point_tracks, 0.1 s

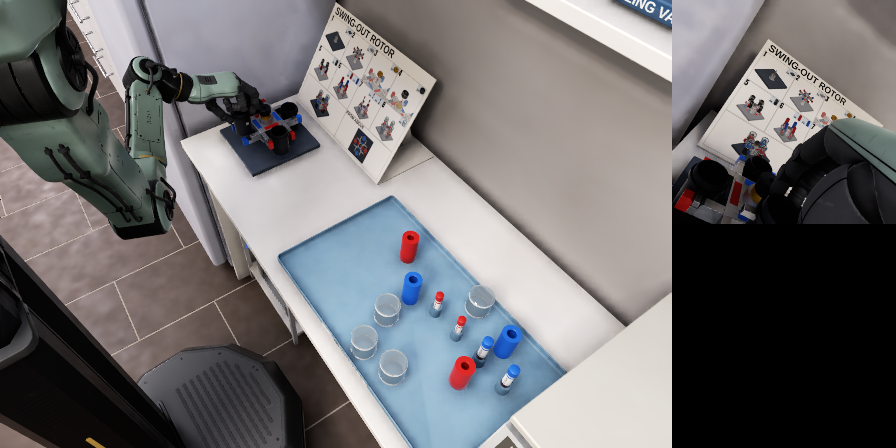R -247 -288 1265, 32 45 83, 87 -49 -6, 40, tips 19 25 149, 31 84 150, 8 85 150, -14 51 67. Base. Camera 949, -2 -62 -79
0: (214.3, 77.9, 1.165)
1: (228.6, 116.5, 1.267)
2: (248.7, 104.5, 1.264)
3: (0.019, 0.025, 0.149)
4: (0.031, 0.084, 0.150)
5: (0.008, 0.085, 0.150)
6: (-0.014, 0.051, 0.067)
base: (0.000, 0.000, 0.000)

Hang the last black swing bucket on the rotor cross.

0: (215.6, 84.9, 1.181)
1: (232.2, 121.0, 1.282)
2: (247.2, 112.1, 1.280)
3: (0.020, 0.038, 0.147)
4: (0.030, 0.077, 0.149)
5: (0.008, 0.079, 0.148)
